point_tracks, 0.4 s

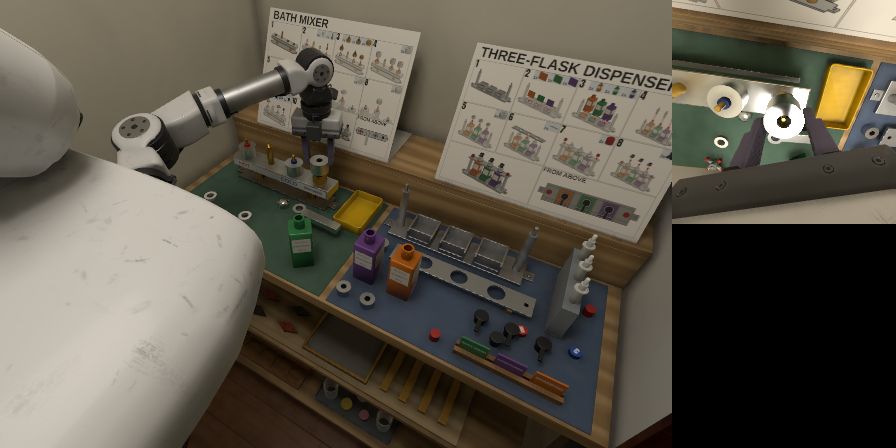R -42 -162 939, 1 72 69, 98 11 -13, 47. Camera 676, -1 -72 -69
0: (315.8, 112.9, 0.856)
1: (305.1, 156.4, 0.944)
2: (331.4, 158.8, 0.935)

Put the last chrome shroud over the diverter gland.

0: (315.7, 114.3, 0.857)
1: (307.2, 157.6, 0.945)
2: (329.6, 159.6, 0.937)
